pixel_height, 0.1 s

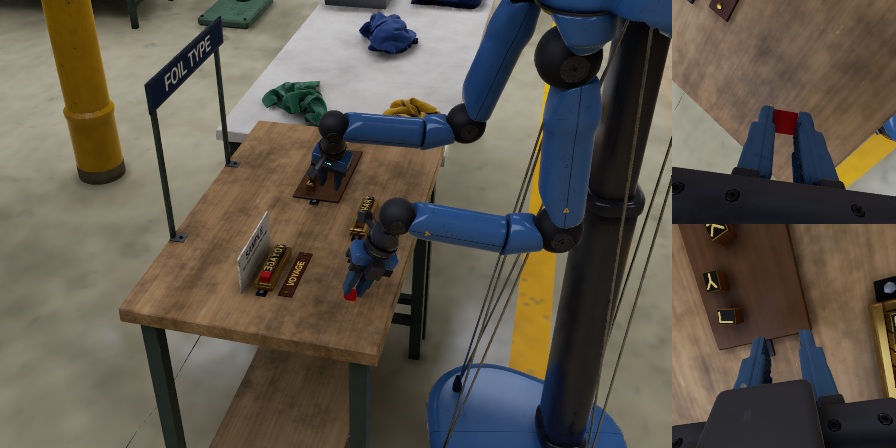R -31 1101 1794, -5 93 37, 93 18 -32, 29. L 22 1091 1339, -39 91 13, 91 36 20, 21. Base. Camera 1171, -1 57 82, 100 2 0

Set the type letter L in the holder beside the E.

R318175065500506490500 L353287080500500500479 B500500500
